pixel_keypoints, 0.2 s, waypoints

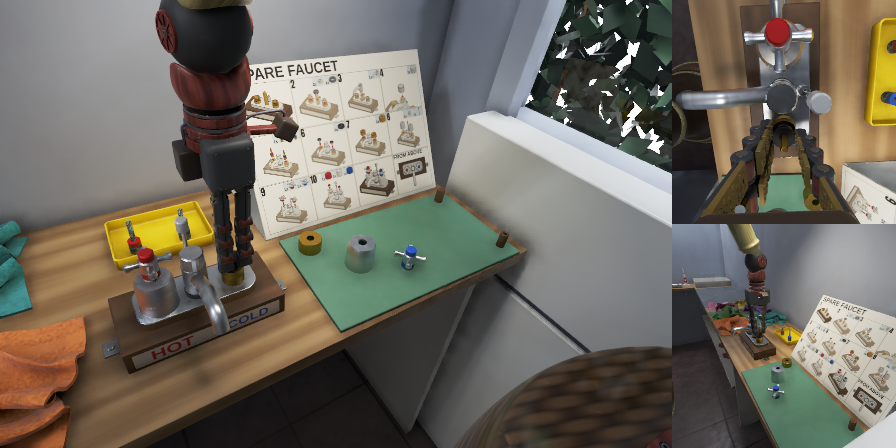R -145 32 544, -9 77 63, -52 -57 63, 25. Camera 1350, 9 -78 -62

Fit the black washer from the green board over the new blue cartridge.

R386428506398552510388524503
